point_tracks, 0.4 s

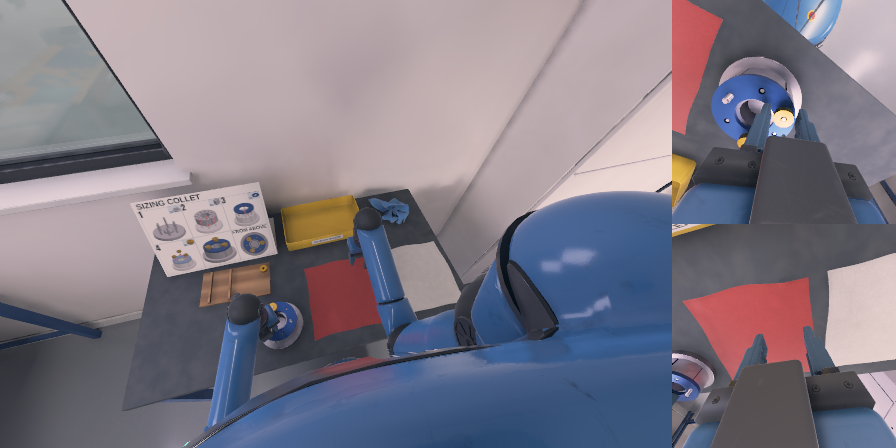R 86 121 848, -1 58 81, 97 -19 14, 54. L -211 331 745, 0 58 81, -80 49 -35, 37. Base. Camera 876, 0 -58 -81
0: (362.9, 239.7, 0.750)
1: (349.3, 259.9, 0.843)
2: (369.5, 255.4, 0.853)
10: (256.3, 320.3, 0.648)
11: (258.2, 336.4, 0.735)
12: (274.7, 324.5, 0.755)
base: (0.000, 0.000, 0.000)

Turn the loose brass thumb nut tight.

0: (362.9, 239.6, 0.750)
1: (349.3, 259.9, 0.843)
2: (369.5, 255.4, 0.853)
10: (256.2, 320.2, 0.648)
11: (258.1, 337.5, 0.733)
12: (274.6, 323.2, 0.757)
